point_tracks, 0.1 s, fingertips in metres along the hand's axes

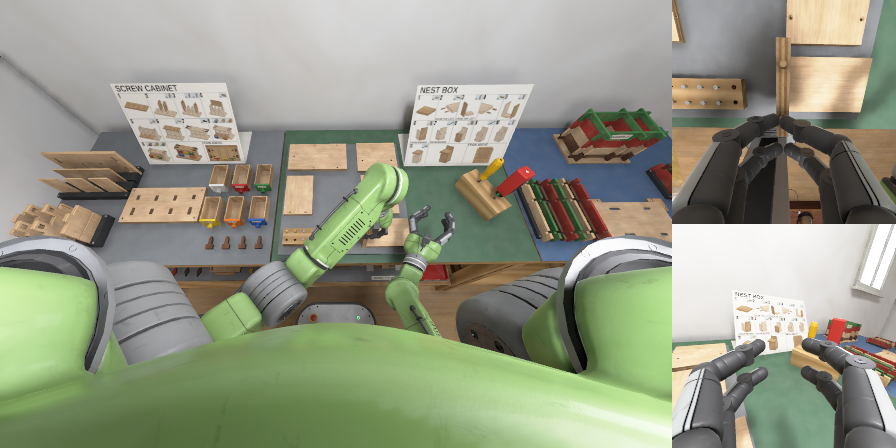R 292 -23 658, 50 -79 37, 85 38 -36, 40, tips 18 -28 146, 18 28 146, -18 28 147, -18 -28 147. L 101 20 690, 1 40 92, 100 0 -1, 0, tips 19 2 142, 18 -13 148, -18 -9 146, -18 8 146. Base. Head 0 65. Camera 786, 0 -42 -91
0: (419.7, 249.0, 0.614)
1: (424.3, 211.5, 0.669)
2: (444.9, 218.9, 0.647)
3 thumb: (0.018, -0.028, 0.146)
4 index: (0.018, 0.028, 0.146)
5 middle: (-0.018, 0.028, 0.147)
6 ring: (-0.018, -0.028, 0.147)
10: (373.7, 212.3, 0.580)
11: (371.2, 229.6, 0.689)
12: (364.7, 229.6, 0.690)
13 thumb: (0.019, 0.002, 0.142)
14 index: (0.018, -0.013, 0.148)
15 middle: (-0.018, -0.009, 0.146)
16 ring: (-0.018, 0.008, 0.146)
base: (0.000, 0.000, 0.000)
head: (-0.001, 1.136)

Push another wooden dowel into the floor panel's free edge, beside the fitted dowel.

0: (419.6, 248.8, 0.614)
1: (424.2, 211.3, 0.669)
2: (444.8, 218.7, 0.648)
5 middle: (-0.018, 0.028, 0.146)
6 ring: (-0.018, -0.028, 0.146)
10: (372.6, 209.1, 0.573)
11: (373.7, 227.3, 0.683)
12: (360.4, 227.4, 0.683)
13 thumb: (0.019, 0.021, 0.146)
14 index: (0.018, -0.023, 0.147)
15 middle: (-0.018, -0.020, 0.147)
16 ring: (-0.018, 0.019, 0.146)
